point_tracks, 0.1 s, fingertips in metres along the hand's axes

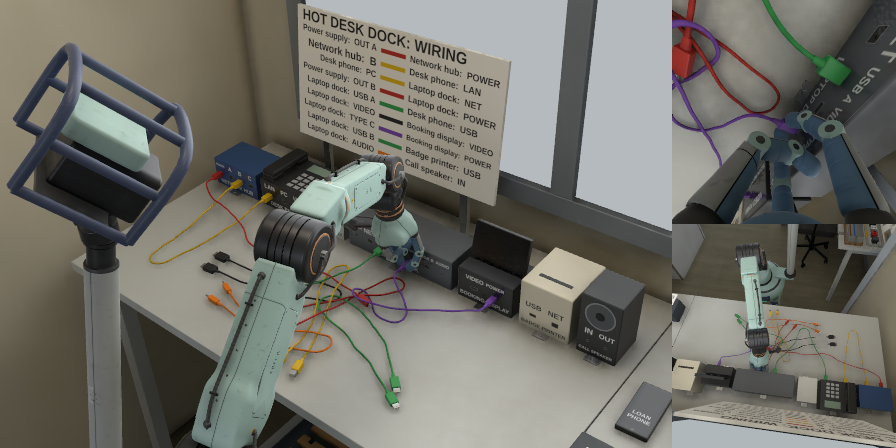R 141 83 1825, 22 72 66, 66 -61 44, 19, tips 0 28 102, 10 5 147, -13 3 148. Base. Camera 1179, -7 -81 -58
0: (391.7, 221.5, 1.746)
1: (396.0, 268.4, 1.817)
2: (407.7, 256.7, 1.834)
3 thumb: (0.000, 0.028, 0.102)
4 index: (0.010, 0.005, 0.147)
5 middle: (-0.013, 0.003, 0.148)
base: (0.000, 0.000, 0.000)

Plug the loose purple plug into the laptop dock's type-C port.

0: (392.9, 222.0, 1.745)
1: (397.9, 267.9, 1.817)
2: (408.0, 257.0, 1.833)
4 index: (-0.010, 0.003, 0.137)
5 middle: (0.008, 0.003, 0.139)
